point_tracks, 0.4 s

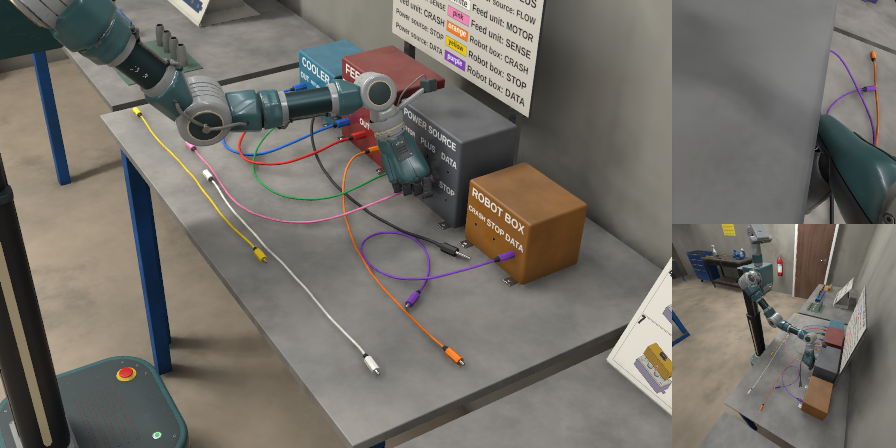R 161 -68 1775, 18 55 81, 39 72 -58, 0, tips 15 38 105, 18 60 107, 6 45 62, -10 44 56, -22 42 51. Base. Camera 989, 0 -82 -57
0: (410.2, 150.1, 1.678)
1: (415.1, 184.5, 1.781)
2: (419.6, 191.6, 1.770)
3: (0.015, 0.038, 0.105)
4: (0.018, 0.060, 0.107)
5: (0.006, 0.045, 0.062)
6: (-0.010, 0.044, 0.056)
7: (-0.022, 0.042, 0.051)
base: (0.000, 0.000, 0.000)

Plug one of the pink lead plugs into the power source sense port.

0: (405.3, 151.8, 1.680)
1: (417.5, 181.9, 1.784)
2: (422.1, 189.0, 1.773)
3: (0.022, 0.059, 0.090)
4: (0.023, 0.039, 0.094)
